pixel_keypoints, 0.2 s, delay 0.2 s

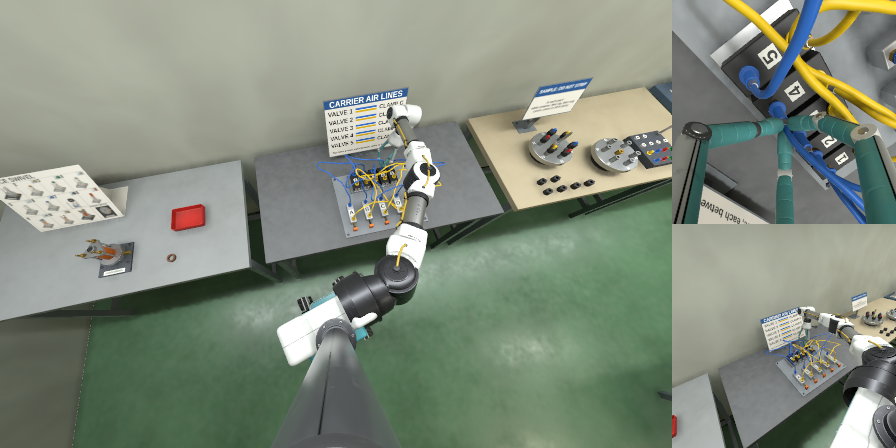R 252 -322 1226, -23 51 83, -76 43 -48, 3, tips 0 -7 198, 8 5 200, -6 4 199. Base. Head -28 69. Camera 1140, 0 -36 -93

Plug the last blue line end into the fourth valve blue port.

R555383499548407502543410496t500495499i505503499m496503499 B500500500
